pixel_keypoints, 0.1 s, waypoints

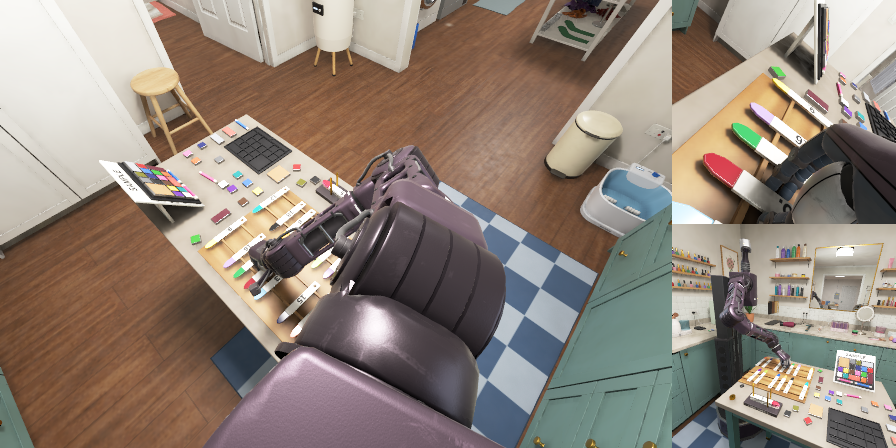R -179 112 756, -5 57 82, -68 -62 39, 15, tips 12 22 105, 21 50 106, 6 51 106, -8 33 55, -18 33 50. Base. Head -64 56. Camera 705, 0 -56 -83

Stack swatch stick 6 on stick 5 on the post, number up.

R420528500430569504425561496t501513496i499497498m500498498r500500498l501500498 B500500500 E505500
